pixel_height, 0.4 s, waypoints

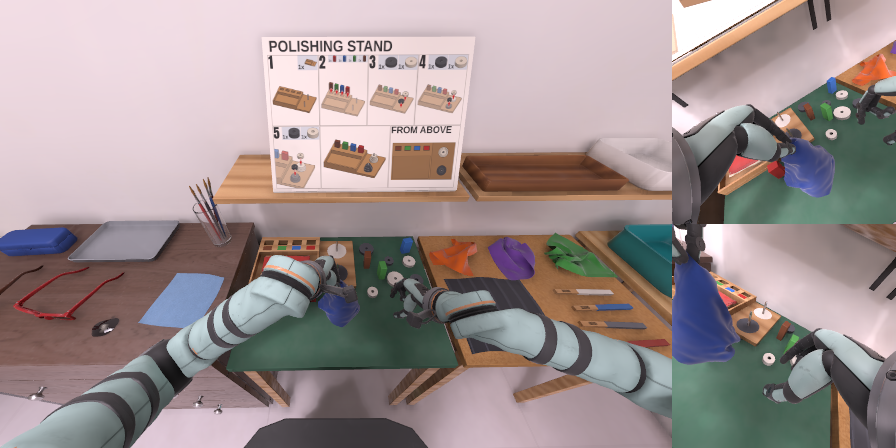R 143 516 256, -38 93 0, 0 0 100, 23, tips 13 14 104, 12 64 105, 6 37 62. L 2 436 259, 34 94 0, 1 0 -100, 0, tips 13 -39 104, 13 -51 105, 6 -37 54. Base. Head 0 37. Camera 641, 0 69 72, 100 0 0

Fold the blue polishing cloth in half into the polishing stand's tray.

R394303125500500500499t500500500i500500500m500500500 Lt500498498i500504499m500500500 B500500500
